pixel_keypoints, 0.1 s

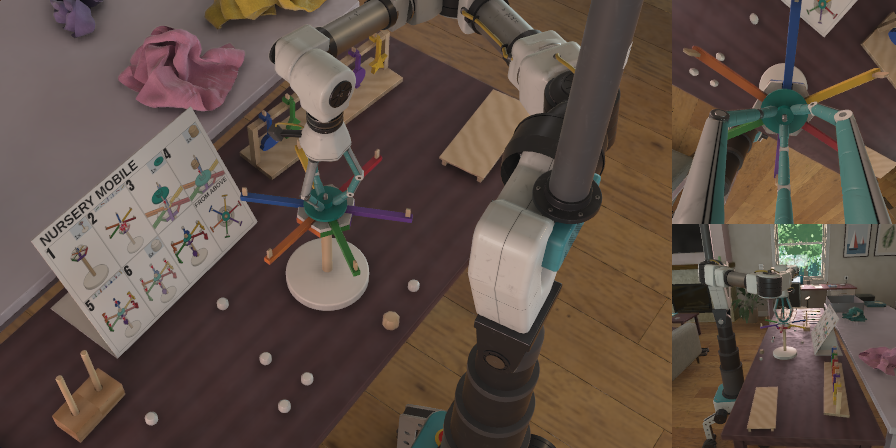R -18 -44 1714, 0 60 80, 56 -67 50, 21, tips 0 -17 198, 16 8 199, -14 8 198. Base. Camera 1574, -1 -61 -79

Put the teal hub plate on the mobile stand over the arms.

R489396500482474499497449501t500499500i501500500m499500500
